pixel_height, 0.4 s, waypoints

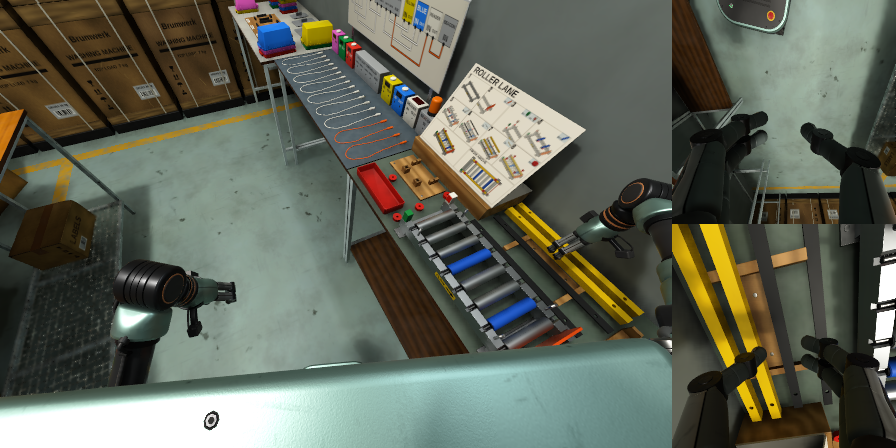R 654 629 330, 0 100 1, -97 0 -26, 37, tips 0 -28 146, 12 27 146, -12 27 146. L -293 601 185, -2 98 21, -97 3 -23, 36, tips 0 27 145, 12 -26 146, -12 -26 147. Base. Camera 731, 0 83 56, 100 0 0

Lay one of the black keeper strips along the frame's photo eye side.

R553259046500481500499t500502499i500499500m500499500 L216297129500500500501t500500500i500499500m500500500 B500500500
